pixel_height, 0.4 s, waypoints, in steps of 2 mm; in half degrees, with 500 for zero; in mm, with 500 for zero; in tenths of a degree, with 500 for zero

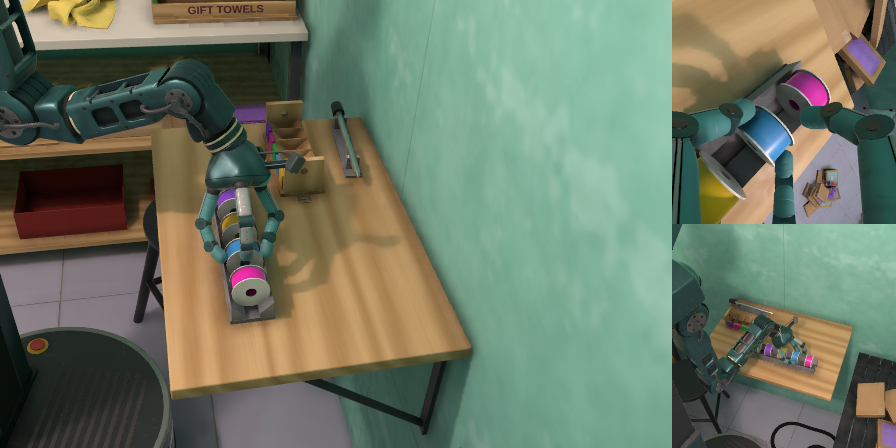R -79 705 768, 15 77 -62, -75 -32 -57, 49, tips 0 -37 152, 22 13 149, -31 18 152. Base. Camera 1610, 5 64 77, 100 -8 0

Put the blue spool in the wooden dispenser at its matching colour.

R243242461500500500485t500510498i500500500m509495497 B500500500
